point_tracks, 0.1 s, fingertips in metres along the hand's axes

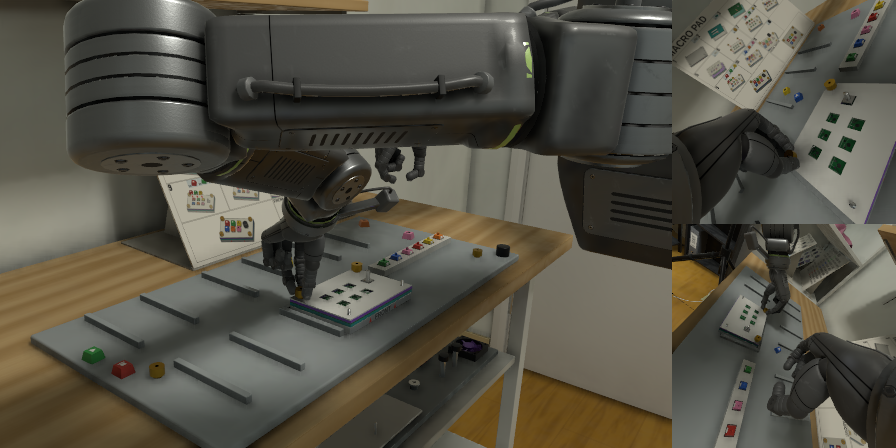R 98 -62 953, -3 96 29, -84 14 -52, 11, tips 15 23 90, 14 56 91, 6 36 62, -8 34 55, -18 33 50. L -44 79 788, -3 95 30, 45 28 -85, 7, tips 15 -28 105, 18 -49 106, 3 -46 105, -8 -35 52, -19 -34 48. Base. Camera 361, 3 -95 -30
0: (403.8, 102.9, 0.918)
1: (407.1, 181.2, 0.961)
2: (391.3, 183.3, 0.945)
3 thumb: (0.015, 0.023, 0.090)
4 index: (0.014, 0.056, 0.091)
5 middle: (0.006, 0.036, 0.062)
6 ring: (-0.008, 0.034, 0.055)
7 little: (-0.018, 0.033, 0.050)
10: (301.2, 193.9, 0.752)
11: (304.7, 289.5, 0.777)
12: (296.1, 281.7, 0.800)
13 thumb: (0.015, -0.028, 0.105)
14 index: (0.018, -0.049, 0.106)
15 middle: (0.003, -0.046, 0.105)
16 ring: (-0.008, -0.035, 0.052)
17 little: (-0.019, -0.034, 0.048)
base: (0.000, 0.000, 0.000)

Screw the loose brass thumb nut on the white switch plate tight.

0: (403.8, 103.0, 0.918)
1: (407.1, 181.3, 0.961)
2: (391.3, 183.3, 0.946)
4 index: (0.014, 0.057, 0.091)
10: (301.1, 194.3, 0.752)
11: (303.6, 289.0, 0.779)
12: (297.1, 283.0, 0.797)
13 thumb: (0.011, -0.038, 0.103)
14 index: (0.018, -0.041, 0.104)
15 middle: (0.005, -0.045, 0.104)
16 ring: (-0.009, -0.035, 0.052)
17 little: (-0.018, -0.034, 0.048)
